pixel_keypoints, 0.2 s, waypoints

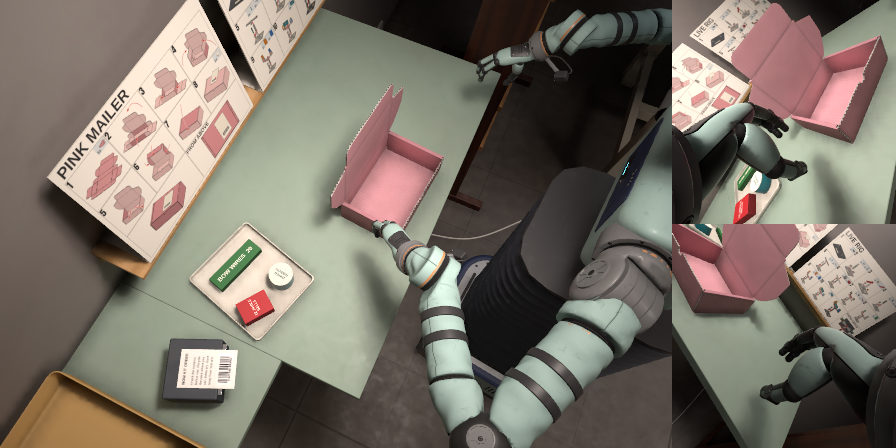R 379 -348 1279, -18 37 91, -98 -19 -12, 49, tips 13 8 104, 18 70 106, 3 70 105. L 111 43 1104, -10 26 96, 53 83 -17, 49, tips 13 -9 104, 18 -70 105, 3 -70 105. Base. Camera 1178, 1 -40 -92

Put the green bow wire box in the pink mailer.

R678232501669288501639278500t500500500i500500500m501500501 L563509501560552501541508502t500500500i500500500m500500500 B521531470
